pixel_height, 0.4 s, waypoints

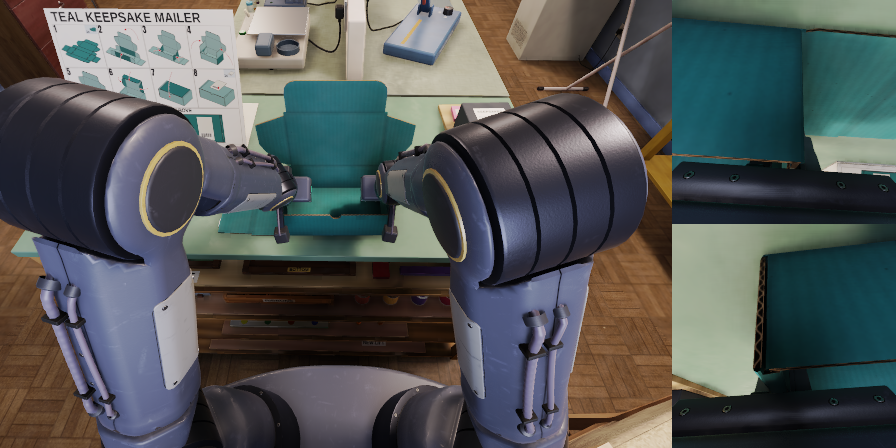R 104 552 480, 0 80 60, -100 0 0, 9. L -104 556 483, 1 80 60, -100 0 1, 19. Base. Head 0 54. Camera 576, 0 81 58, 100 0 0

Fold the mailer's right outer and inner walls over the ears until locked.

R382191023502501500491 L288191028499500500501 B500500500
